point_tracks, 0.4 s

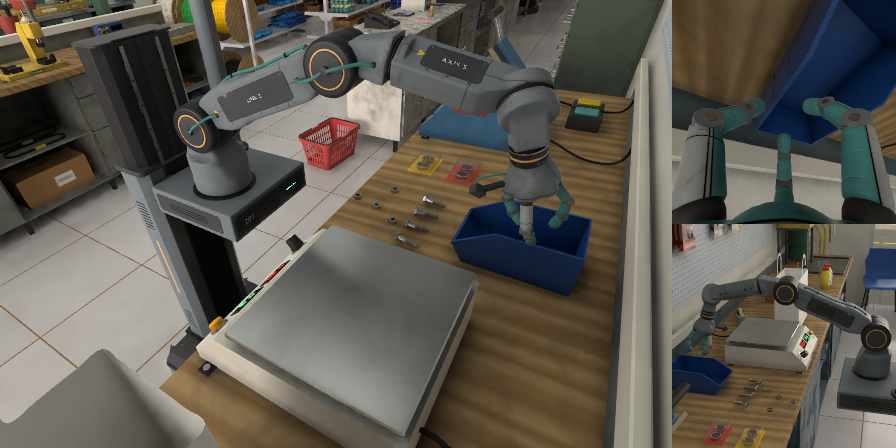R 372 4 728, 35 75 57, 50 -66 57, 50, tips 0 -33 147, 28 17 146, -28 17 146. Camera 603, -5 -79 -61
0: (529.5, 172.6, 0.660)
1: (529.5, 237.9, 0.708)
2: (537.2, 213.1, 0.748)
3: (0.000, -0.033, 0.147)
4: (0.028, 0.017, 0.146)
5: (-0.028, 0.017, 0.146)

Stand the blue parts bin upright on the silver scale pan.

0: (525.5, 179.7, 0.672)
1: (526.9, 239.9, 0.726)
2: (532.7, 222.2, 0.755)
3: (0.000, -0.021, 0.147)
4: (0.018, 0.011, 0.146)
5: (-0.018, 0.011, 0.146)
